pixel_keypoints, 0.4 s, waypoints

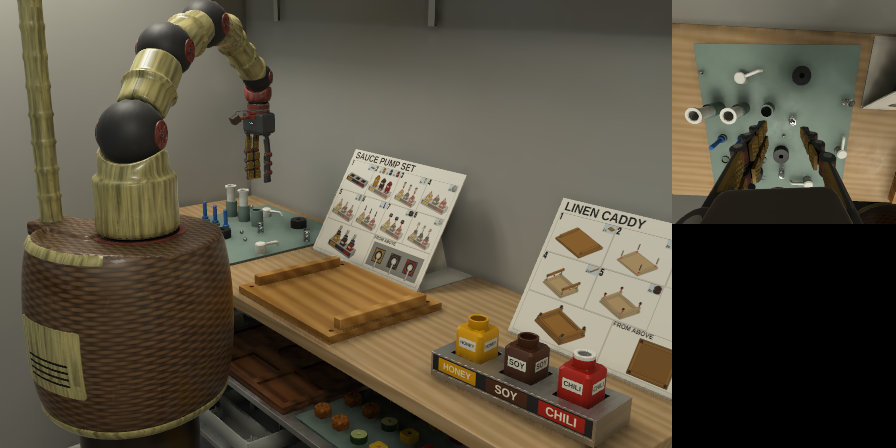R -220 -146 2263, 0 96 28, 67 20 -71, 52. Base. Camera 664, 0 -96 -28

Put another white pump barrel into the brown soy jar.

R424361499418421499432426499 B515538500
